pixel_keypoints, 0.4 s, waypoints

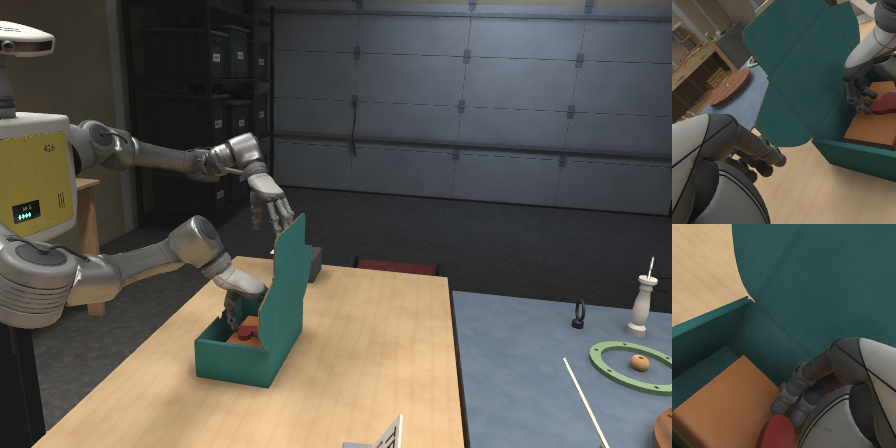R -190 225 1101, -4 96 29, 100 5 -2, 43, tips 14 20 134, 26 80 136, 6 80 136, -12 72 131. L -180 15 1314, 2 97 22, -69 -15 71, 104, tips 9 10 133, 25 -112 135, 7 -112 135, -11 -113 131. Base. Camera 601, 4 -96 -29

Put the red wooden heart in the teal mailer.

R413576500395649500432653500t498489500i499511499m500511499r500516500 Lt500500500i500500500m500500500r500500500 B500500500
